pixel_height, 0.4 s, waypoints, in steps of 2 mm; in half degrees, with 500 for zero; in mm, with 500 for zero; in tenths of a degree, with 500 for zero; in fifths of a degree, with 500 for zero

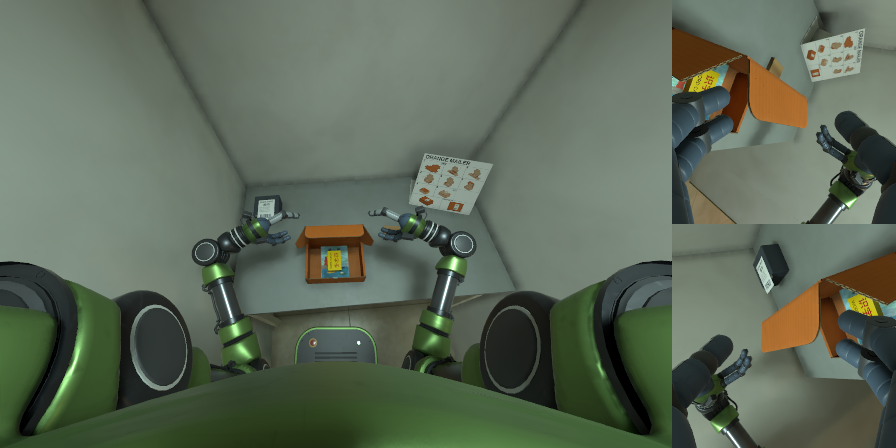R 140 638 367, -73 55 41, 48 83 -27, 77, tips 0 -47 146, 12 47 147, -12 47 147. L -151 638 357, 70 56 45, 47 -83 30, 76, tips 0 47 145, 12 -47 147, -12 -46 147. Base. Head 0 60. Camera 1743, 0 87 50, 100 0 0

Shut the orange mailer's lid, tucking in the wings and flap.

R378223553499498499499t500499500i500500500m500500500 L288226554500502501500t500500500i500500500m500499500
